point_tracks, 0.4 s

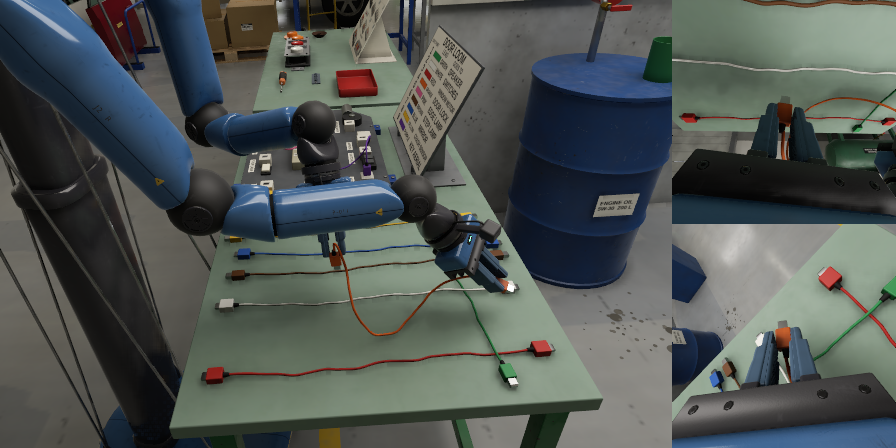R 275 96 825, 70 61 37, -39 77 -51, 18. L -4 44 855, 15 98 15, 99 -14 -9, 18. Base. Camera 634, -4 -82 -56
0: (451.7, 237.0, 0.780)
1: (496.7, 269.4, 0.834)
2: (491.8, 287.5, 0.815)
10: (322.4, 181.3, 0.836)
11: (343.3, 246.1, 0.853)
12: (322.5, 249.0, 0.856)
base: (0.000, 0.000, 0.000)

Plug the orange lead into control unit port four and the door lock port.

0: (453.6, 208.9, 0.777)
1: (487.8, 253.8, 0.833)
2: (481.1, 262.1, 0.828)
10: (363.7, 167.1, 0.839)
11: (380.6, 230.1, 0.871)
12: (369.8, 231.7, 0.874)
